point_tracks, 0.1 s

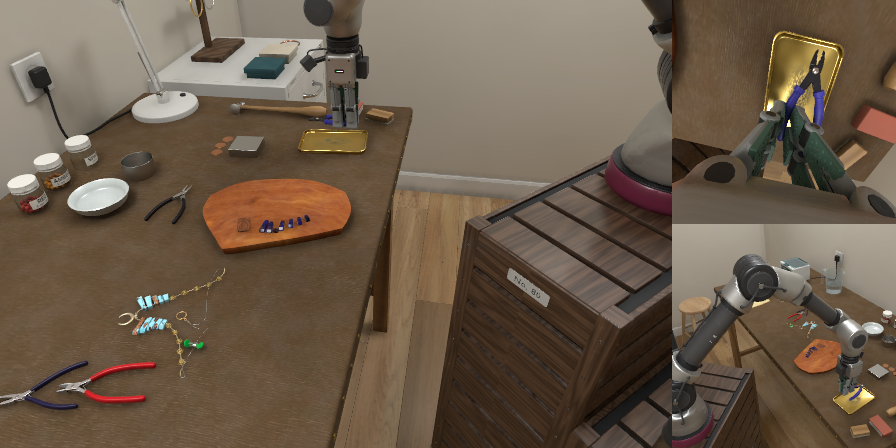R 20 -226 1021, 5 78 62, 22 -61 76, 10. Camera 520, -4 -79 -61
0: (342.3, 61.6, 0.946)
1: (343.1, 120.5, 1.009)
2: (345.9, 114.2, 1.032)

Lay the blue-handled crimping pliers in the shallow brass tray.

0: (342.2, 64.8, 0.951)
1: (343.4, 122.2, 1.018)
2: (345.3, 118.0, 1.033)
